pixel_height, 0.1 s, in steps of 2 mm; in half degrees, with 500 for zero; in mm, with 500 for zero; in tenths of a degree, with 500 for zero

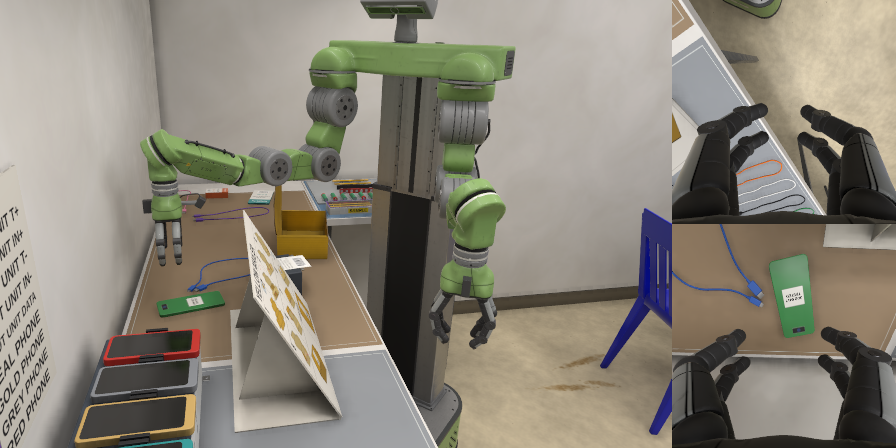R -391 521 1157, 0 100 0, 26 0 -97, 84, tips 19 -50 146, 18 50 147, -18 50 147, -18 -51 147. L 247 526 824, 0 100 -1, 96 0 -28, 36, tips 18 26 146, 18 -26 147, -18 -26 146, -18 26 147. Base. Camera 1464, 1 35 93, 100 -3 0

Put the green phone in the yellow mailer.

R171250472500500500501t500500500i500500500m500500500r500500500 L461334468500500500500t500500500i500499500m500500500r500500500 B499537473
